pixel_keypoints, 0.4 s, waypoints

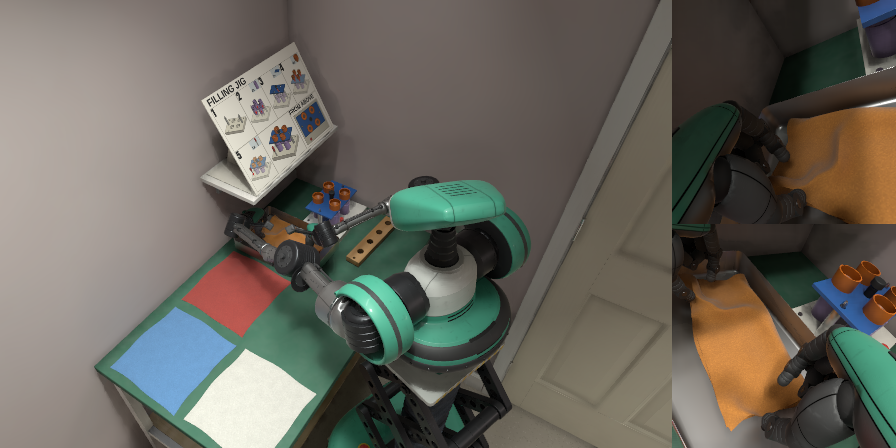R -94 80 1629, -26 66 70, -1 -73 68, 16, tips 15 25 124, 15 69 125, 7 43 74, -10 40 66, -21 39 59. L -253 19 1737, 16 53 83, -13 85 -51, 16, tips 15 -25 124, 15 -69 125, 6 -43 74, -10 -40 66, -22 -39 59. Base. Camera 1273, 1 -71 -70

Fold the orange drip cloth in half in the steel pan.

R479499500t500500500i500500500m500500500r500500499l500500500 L415478498425511500427497499t500500500i500500500m500500500r500500499l501500500 B500500500
